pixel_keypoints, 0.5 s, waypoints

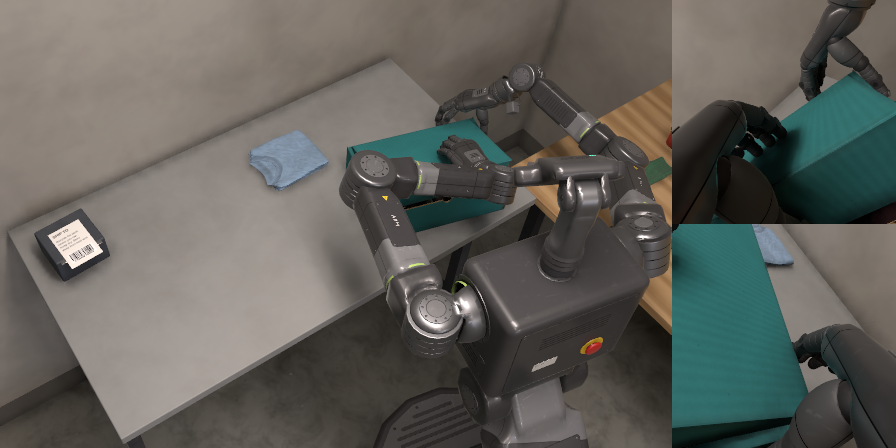R 318 -236 2037, -17 68 72, -96 -28 4, 96, tips 15 -12 123, 21 97 126, 4 106 125, -13 107 121, -28 103 103. L 294 -135 1889, -17 25 95, 31 93 -19, 85, tips 15 5 124, 21 -95 125, 4 -95 125, -13 -91 121, -28 -92 108. Base. Camera 1560, 3 -60 -80

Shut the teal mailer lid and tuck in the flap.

R637306500645371500601352500t501500500i501497501m500500500r500500500l500501500 L640388500629440501616387500t500496501i500500500m500501500r500501500l500500500 B500500500
